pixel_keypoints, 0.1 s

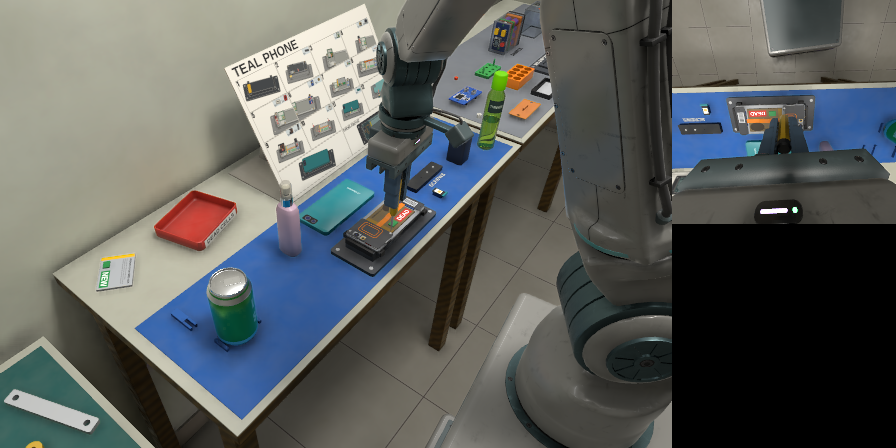R 92 -43 805, -1 75 66, -58 54 -62, 14. Base. Camera 1359, 0 -75 -67

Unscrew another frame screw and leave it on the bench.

R565356500564455490552460509 B500500500
